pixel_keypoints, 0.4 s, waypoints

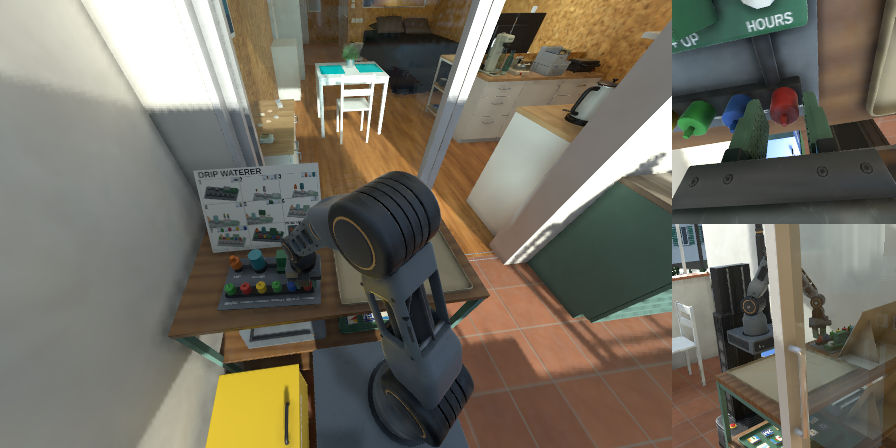R -91 179 698, 0 68 73, 100 -5 5, 37. Base. Head -7 47. Camera 693, 0 -68 -73

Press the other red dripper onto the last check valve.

R481521455474557465492559456 B500500500
